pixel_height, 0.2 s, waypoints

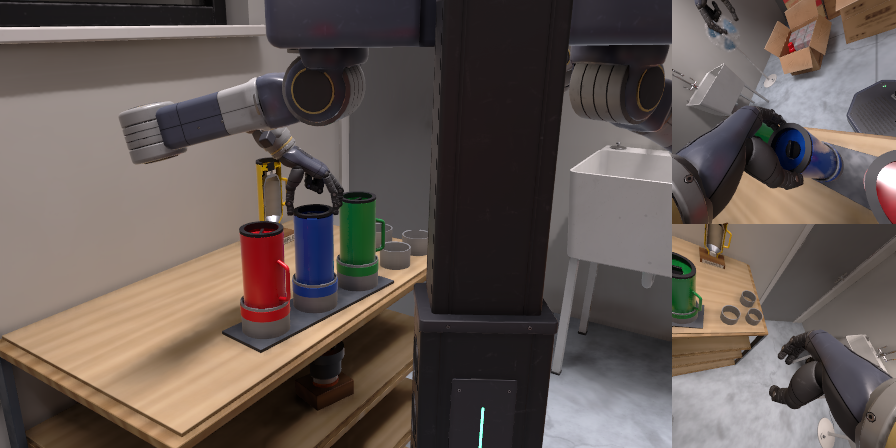R 399 254 1282, 0 100 0, -22 0 98, 43, tips 15 17 124, 24 76 125, 6 76 125, -10 40 66, -22 39 59. L -55 374 1248, 1 100 0, -100 1 -8, 80, tips 15 -1 124, 24 -96 125, 6 -96 125, -10 -43 56, -22 -42 51. Base. Camera 615, 0 31 95, 100 1 0

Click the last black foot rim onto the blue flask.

R522147361500500500501t500500500i500500500m500500500r500500500l501500500 L311208240500500500485t500494500i500503501m500503501r500500500l500500500 B500500500
